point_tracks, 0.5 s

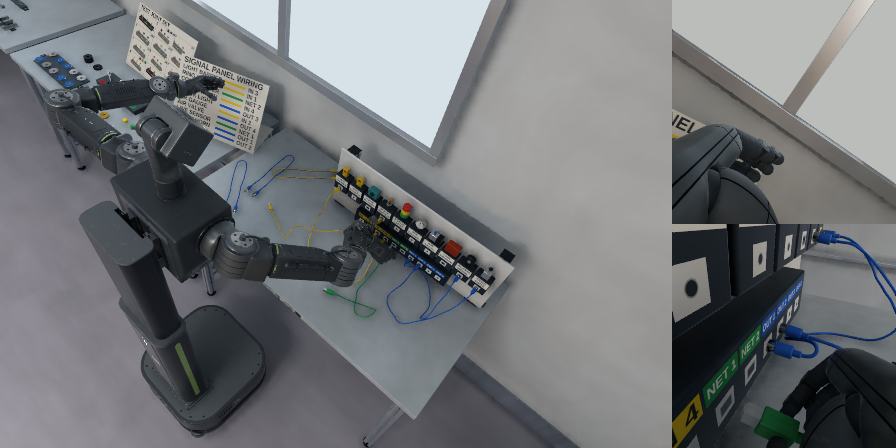R 194 111 1640, 26 18 95, 73 60 -32, 4, tips 14 25 91, 16 46 93, 6 38 53, -8 36 47, -18 35 43. L -421 -478 1558, 92 32 23, -12 78 -61, 81, tips 13 10 103, 18 -89 104, 3 -90 105, -11 -90 102, -24 -88 86. Base. Camera 1390, 13 -60 -79
0: (381.6, 248.5, 1.526)
1: (384.2, 250.6, 1.644)
2: (389.1, 254.6, 1.636)
3: (0.014, 0.025, 0.091)
4: (0.016, 0.046, 0.093)
5: (0.006, 0.038, 0.053)
6: (-0.008, 0.036, 0.047)
7: (-0.018, 0.035, 0.043)
10: (183.6, 75.7, 1.530)
11: (213.0, 97.7, 1.528)
12: (221.0, 80.9, 1.589)
13: (0.013, 0.010, 0.103)
14: (0.018, -0.089, 0.104)
15: (0.003, -0.090, 0.105)
16: (-0.011, -0.090, 0.102)
17: (-0.024, -0.088, 0.086)
base: (0.000, 0.000, 0.000)

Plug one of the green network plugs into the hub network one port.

0: (381.7, 248.0, 1.528)
1: (384.8, 250.4, 1.644)
2: (388.8, 253.7, 1.638)
3: (0.016, 0.033, 0.088)
4: (0.017, 0.038, 0.089)
7: (-0.018, 0.034, 0.044)
10: (183.5, 75.6, 1.530)
11: (213.0, 97.6, 1.527)
12: (221.0, 80.8, 1.588)
